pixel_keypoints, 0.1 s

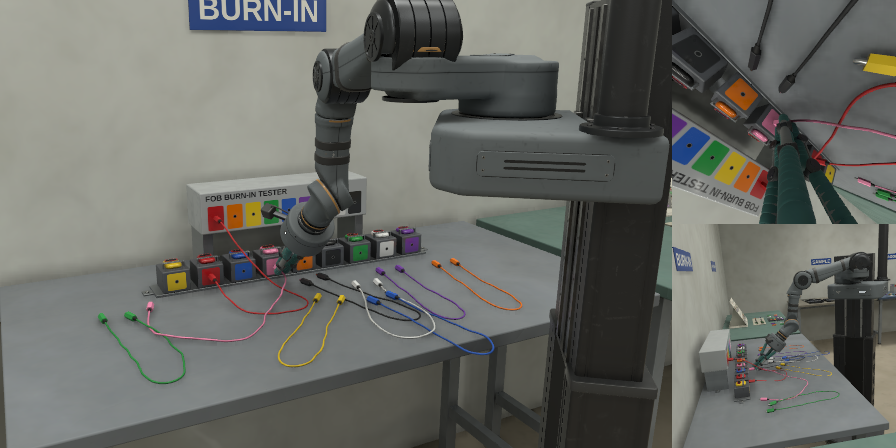R -122 97 1475, -37 51 77, 35 85 -39, 8. Base. Camera 526, 0 -96 -26

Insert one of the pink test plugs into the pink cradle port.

R461521506443553505445564507 B500500500
